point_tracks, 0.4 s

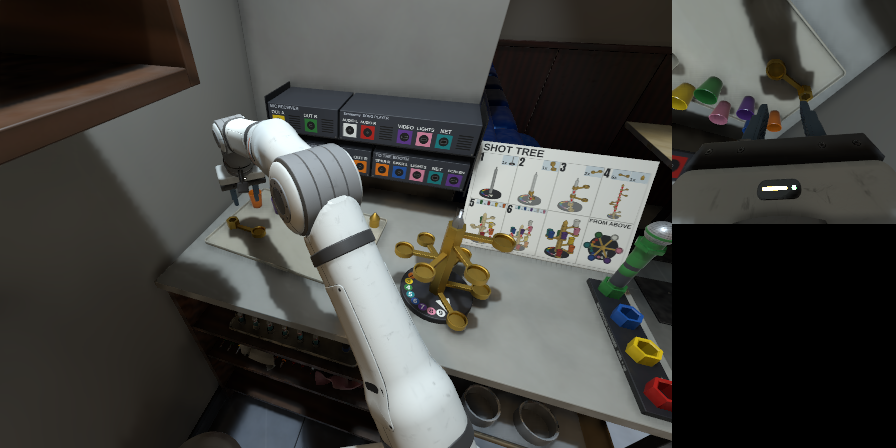R -249 -71 838, -12 56 82, -92 24 -30, 44. Base. Head -6 39. Camera 621, 0 -77 -63
0: (239.1, 166.8, 0.739)
1: (256.8, 194.9, 0.848)
2: (233.4, 200.0, 0.829)
base: (0.000, 0.000, 0.000)
head: (-0.108, 0.685)

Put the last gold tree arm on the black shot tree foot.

0: (226.1, 182.1, 0.808)
1: (238.6, 203.0, 0.922)
2: (217.9, 210.4, 0.893)
